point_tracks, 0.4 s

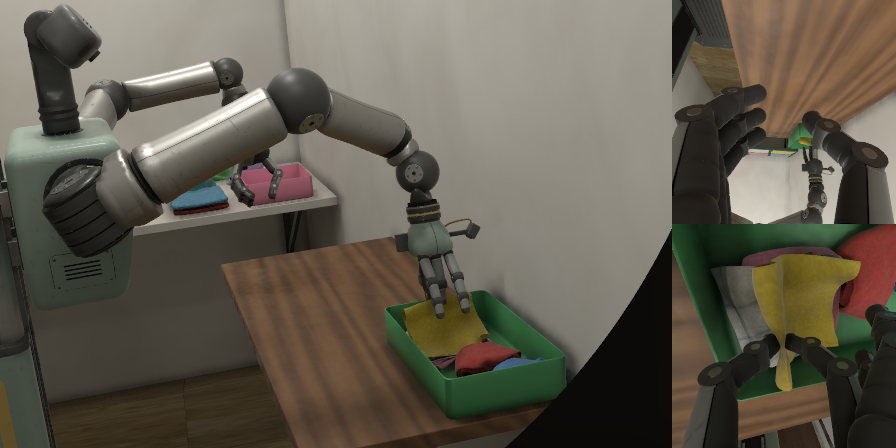R 179 139 1631, 15 99 7, 23 3 -97, 0, tips 0 -12 145, 23 78 145, 0 6 146, -23 77 145. L -173 -67 2098, 25 92 -31, 95 -17 27, 33, tips 0 27 145, 23 -24 147, 0 -25 147, -23 -24 147. Base. Camera 686, -9 -96 -27
0: (426.0, 234.8, 1.623)
1: (433.8, 300.7, 1.641)
2: (437.7, 302.1, 1.621)
3: (0.000, -0.012, 0.145)
4: (0.023, 0.078, 0.145)
5: (0.000, 0.006, 0.146)
6: (-0.023, 0.077, 0.145)
10: (247.6, 146.6, 2.135)
11: (270.7, 191.5, 2.105)
12: (248.0, 195.4, 2.091)
13: (0.000, 0.027, 0.145)
14: (0.023, -0.024, 0.147)
15: (0.000, -0.025, 0.147)
16: (-0.023, -0.024, 0.147)
base: (0.000, 0.000, 0.000)

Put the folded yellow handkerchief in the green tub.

0: (428.0, 246.9, 1.621)
1: (433.6, 311.2, 1.650)
2: (437.5, 313.7, 1.631)
3: (0.000, -0.003, 0.141)
5: (0.000, -0.006, 0.141)
6: (-0.023, 0.078, 0.145)
10: (247.6, 146.6, 2.135)
11: (270.7, 191.6, 2.105)
12: (247.9, 195.4, 2.091)
13: (0.000, 0.026, 0.145)
